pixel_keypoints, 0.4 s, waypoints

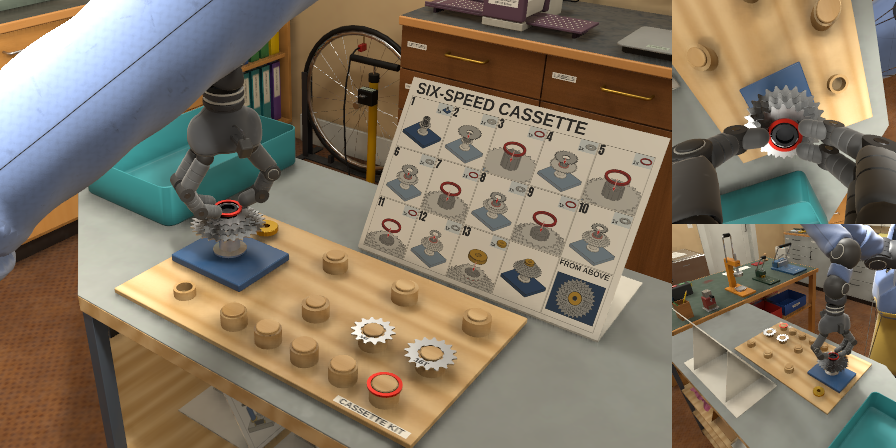R -168 -25 1228, -4 83 55, -90 21 -38, 32, tips 0 -29 159, 15 26 160, -15 26 160. Base. Camera 691, 1 -87 -49

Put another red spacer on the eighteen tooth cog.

R388373505403474500380481504t500502499i500498499m500497499 B500500500
